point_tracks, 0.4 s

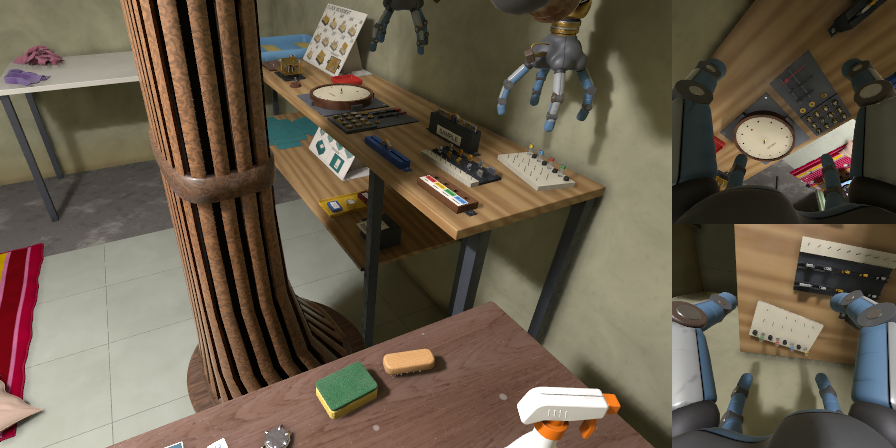R 514 -282 1088, -1 83 55, 19 -54 82, 168, tips 0 -95 179, 94 0 179, 0 93 179, -94 0 179. L 220 -619 1493, -1 83 55, 50 48 -72, 195, tips 0 110 179, 110 0 179, 0 -110 179, -110 0 179. Base. Camera 1447, 0 -84 -55
0: (554.8, 60.0, 1.022)
1: (548.6, 123.3, 1.011)
2: (534.0, 98.5, 1.165)
3: (0.000, -0.095, 0.179)
4: (0.094, 0.000, 0.179)
5: (0.000, 0.093, 0.179)
6: (-0.094, 0.000, 0.179)
10: (402.3, 3.5, 1.426)
11: (419.2, 48.4, 1.415)
12: (381.0, 37.0, 1.570)
13: (0.000, 0.110, 0.179)
14: (0.110, 0.000, 0.179)
15: (0.000, -0.110, 0.179)
16: (-0.110, 0.000, 0.179)
base: (0.000, 0.000, 0.000)

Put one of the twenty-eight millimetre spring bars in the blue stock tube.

0: (550.1, 75.7, 1.058)
1: (533.5, 135.9, 1.053)
2: (540.8, 112.0, 1.196)
3: (0.000, -0.096, 0.179)
4: (0.096, 0.000, 0.179)
5: (0.000, 0.096, 0.179)
6: (-0.096, 0.000, 0.179)
10: (402.3, 3.5, 1.426)
11: (419.2, 48.4, 1.415)
12: (381.0, 37.1, 1.570)
